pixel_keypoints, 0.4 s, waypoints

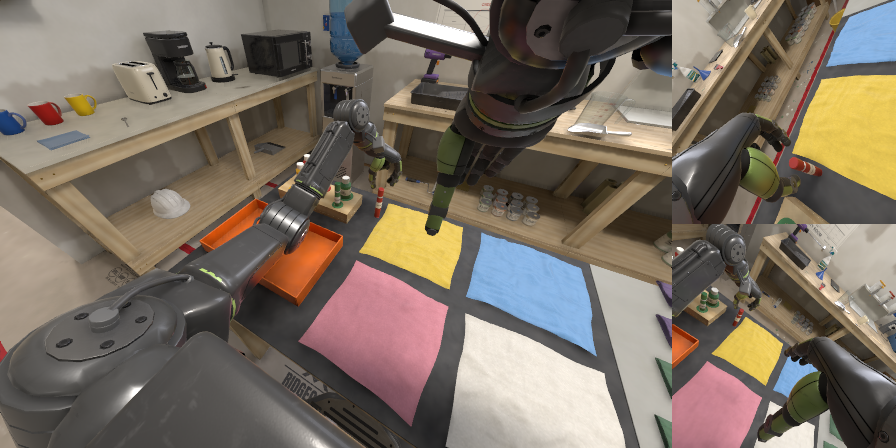R 138 -36 286, 0 71 71, 49 -61 62, 96, tips 15 -12 123, 21 106 124, 4 106 125, -13 107 122, -28 104 102. L 138 -122 662, 0 71 70, -93 25 -26, 42, tips 14 -19 124, 24 -75 125, 6 -75 125, -10 -41 66, -22 -39 59. Base. Head 30 45. Camera 520, 0 -71 -71

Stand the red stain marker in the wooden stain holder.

L549398544535454541550449537t500500500i500500500m501501500r500500500l501500499 B500500500
